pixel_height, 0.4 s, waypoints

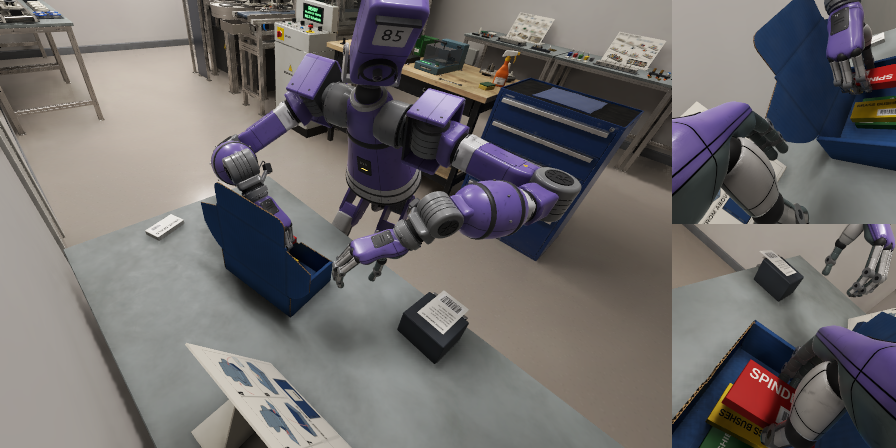R -95 620 654, -1 100 0, 79 1 -61, 45, tips 14 12 124, 21 71 125, 4 72 125, -12 71 122. L 97 548 496, -17 98 -3, 97 18 17, 63, tips 15 -8 125, 21 -86 126, 4 -85 125, -12 -86 122. Base. Camera 739, 6 63 77, 100 -10 0

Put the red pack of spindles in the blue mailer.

R277248101500500500486t501524496i499487497m500493498r500497499 L355274191500500500501t500500500i500500500m500500500r500500500
